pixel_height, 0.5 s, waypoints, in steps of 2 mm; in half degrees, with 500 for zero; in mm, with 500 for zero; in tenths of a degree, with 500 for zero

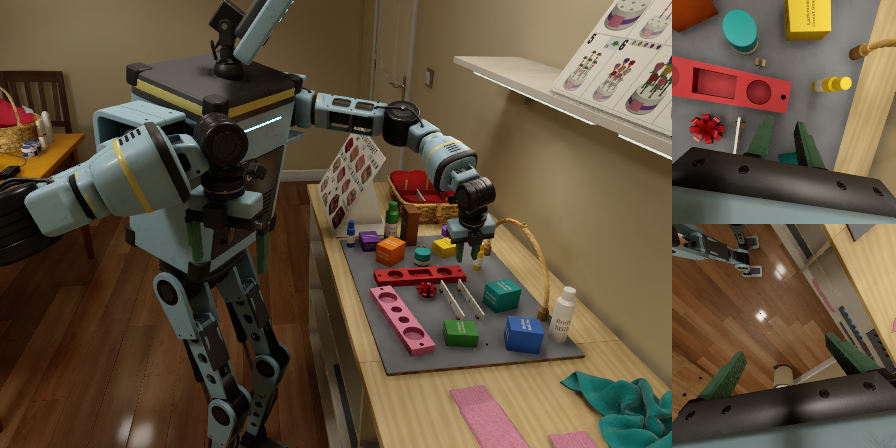R -167 435 739, 0 100 0, 96 0 -29, 110. L 368 655 1162, 10 96 26, 98 -14 12, 30. Base. Camera 1576, 1 44 90, 100 -3 0

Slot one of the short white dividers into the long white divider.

R228258570500500500500 L466275445501500499500 B500500500
